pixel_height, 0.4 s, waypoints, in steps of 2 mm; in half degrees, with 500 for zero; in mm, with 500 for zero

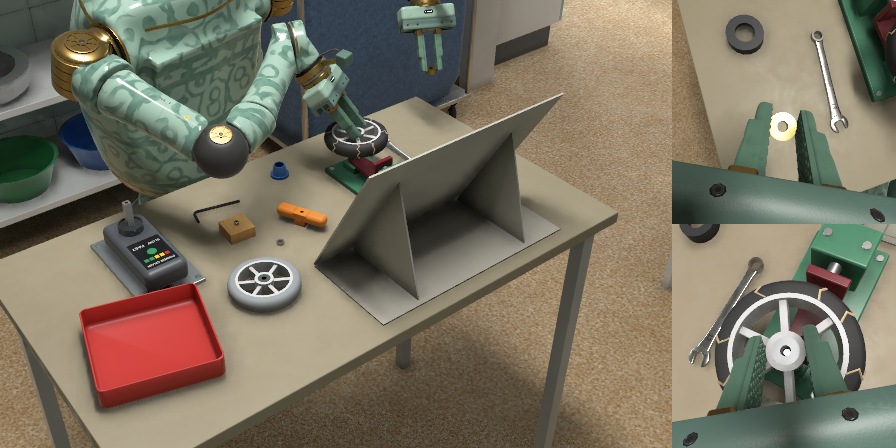R 29 873 1494, 60 79 -17, -27 0 -96, 31. L 186 824 1658, 10 82 -57, -99 0 -17, 21. Camera 1799, -1 60 80, 100 1 0

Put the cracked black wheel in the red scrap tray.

R354119480500503500469 L430065488500500500479
